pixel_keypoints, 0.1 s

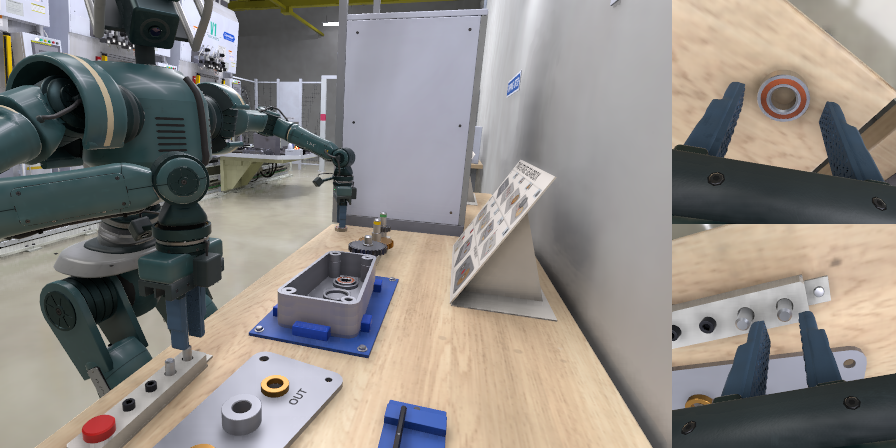R -198 146 540, -3 97 23, 29 -22 93, 24. L 17 -8 1328, -3 97 24, -10 -24 97, 60. Base. Camera 338, 3 -97 -24

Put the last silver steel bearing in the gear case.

R348533500 L506445501503495501506503501 B500500500
